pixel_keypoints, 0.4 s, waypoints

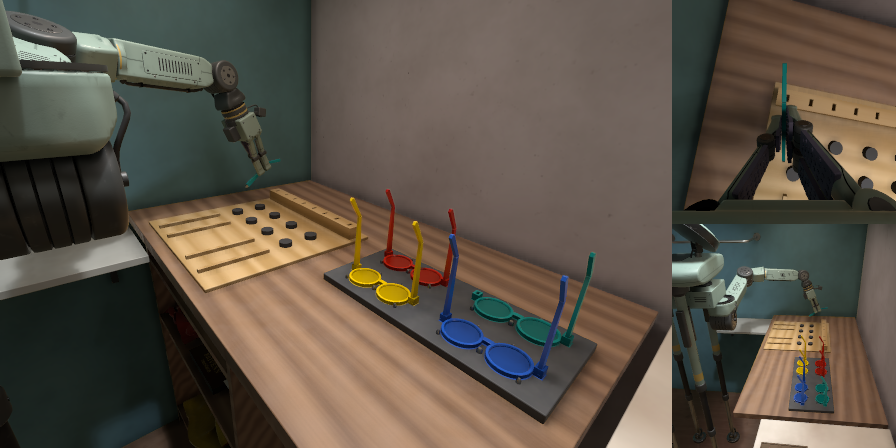R -209 -160 975, 29 77 57, 76 18 -63, 4. Base. Camera 1135, 3 -93 -37

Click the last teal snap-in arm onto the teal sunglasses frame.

R401363473432404487435405491
